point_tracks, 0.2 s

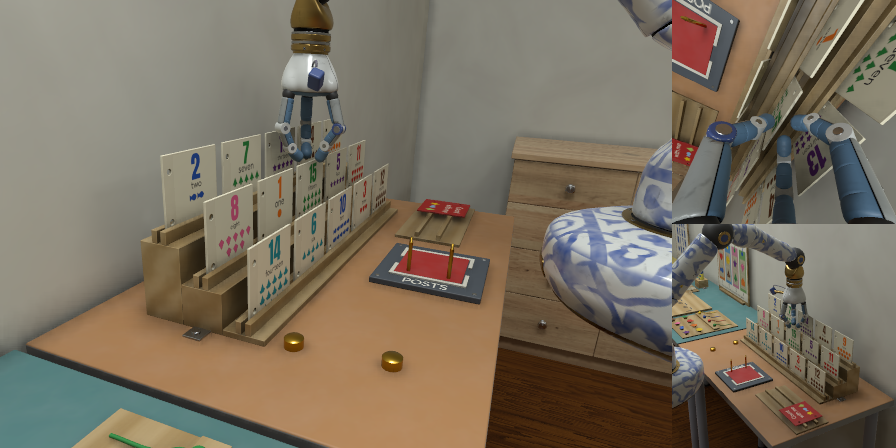R -46 -116 768, -5 95 32, -93 -16 34, 22, tips 0 -21 147, 15 9 147, -15 9 147. Base. Camera 301, 5 -95 -31
0: (309.0, 72.6, 0.730)
1: (318.5, 152.1, 0.761)
2: (295.0, 149.2, 0.775)
3: (0.000, -0.021, 0.147)
4: (0.015, 0.009, 0.147)
5: (-0.015, 0.009, 0.147)
base: (0.000, 0.000, 0.000)

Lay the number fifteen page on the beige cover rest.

0: (309.5, 83.1, 0.737)
1: (315.6, 161.1, 0.770)
2: (298.6, 158.9, 0.780)
3: (0.000, -0.017, 0.146)
4: (0.010, 0.006, 0.145)
5: (-0.010, 0.006, 0.145)
